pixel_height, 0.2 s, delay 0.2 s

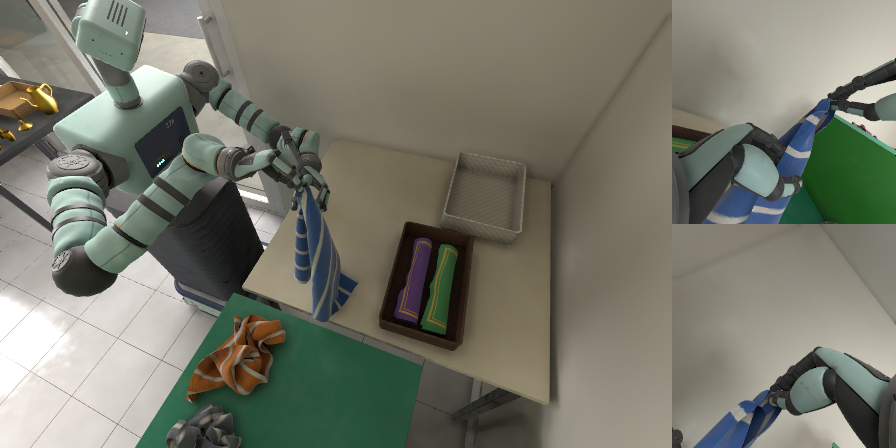R -94 407 406, 75 57 -32, 53 -82 -22, 0, tips 13 32 105, 18 42 106, 3 41 105. L -108 513 440, -46 14 -88, -89 -1 46, 20, tips 13 -24 104, 18 -56 105, 4 -56 105. Base. Camera 838, -5 79 61, 100 7 0

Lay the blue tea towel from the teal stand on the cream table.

R299184431500500500500t506540475i496473484m501487491 L300213304500500500499t500501500i500501500m500501500 B500500500
